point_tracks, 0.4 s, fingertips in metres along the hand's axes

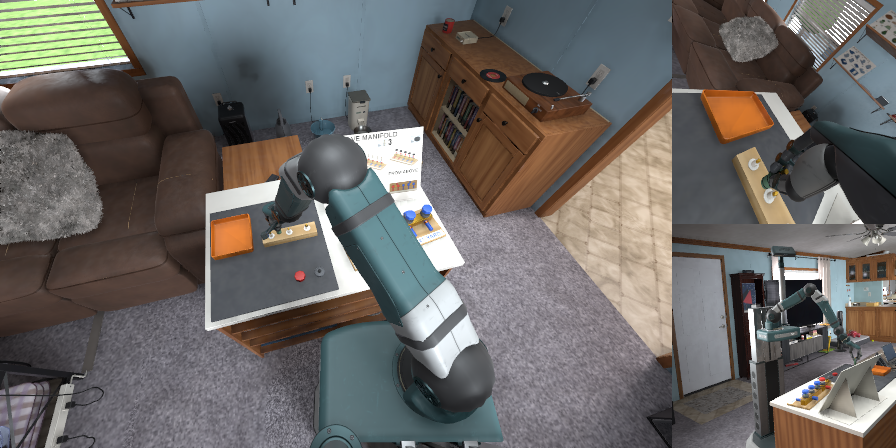R -206 9 936, 0 56 83, -61 -65 45, 3, tips 16 38 124, 23 53 125, 6 58 125. Base. Head 0 56. Camera 1744, 0 -56 -83
0: (268.2, 204.1, 0.837)
1: (277.2, 227.7, 0.931)
2: (273.8, 223.4, 0.941)
3 thumb: (0.016, 0.038, 0.124)
4 index: (0.023, 0.053, 0.125)
5 middle: (0.006, 0.058, 0.125)
base: (0.000, 0.000, 0.000)
head: (-0.001, 0.980)

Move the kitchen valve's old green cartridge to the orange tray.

0: (236.5, 205.3, 0.837)
1: (248.6, 228.3, 0.933)
2: (245.3, 224.8, 0.940)
3 thumb: (0.016, 0.048, 0.120)
4 index: (0.022, 0.048, 0.124)
5 middle: (0.006, 0.052, 0.123)
head: (-0.004, 0.980)
